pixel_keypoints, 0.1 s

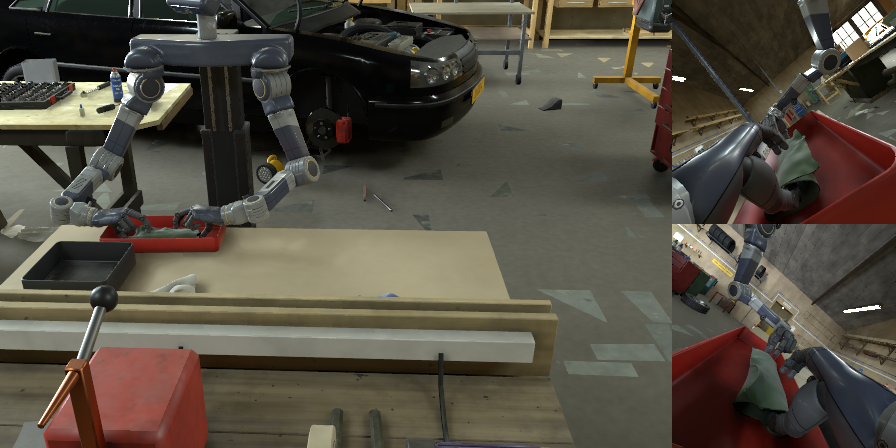R -601 34 2015, 65 71 29, 76 -57 -31, 58, tips 14 11 124, 24 84 125, 6 84 125, -10 40 66, -21 39 59. L -456 24 2033, -63 69 36, 77 59 24, 59, tips 14 -11 125, 24 -84 125, 7 -85 125, -10 -41 66, -21 -39 60. Base. Camera 1744, -1 -90 -43

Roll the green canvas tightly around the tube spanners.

R276474503296527504314503502t502490500i500500500m500501500r500500500l499500500 L374470503365522504341497503t502506500i500500500m499500500r500500499l500500500 B500500500
